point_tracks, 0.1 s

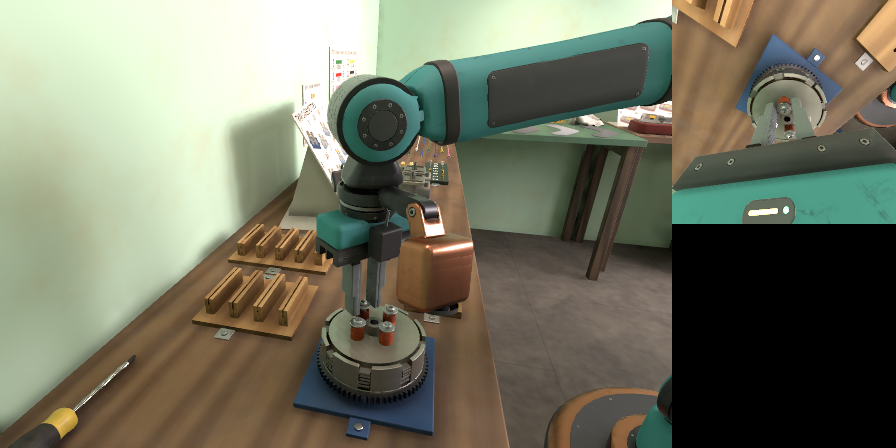R 34 96 498, -1 92 39, 84 -21 51, 22. Camera 371, 1 -92 -39
0: (366.1, 210.1, 0.451)
1: (348.3, 304.0, 0.487)
2: (375.2, 293.8, 0.509)

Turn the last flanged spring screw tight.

0: (366.1, 209.8, 0.450)
1: (356.4, 307.7, 0.480)
2: (367.3, 290.1, 0.516)
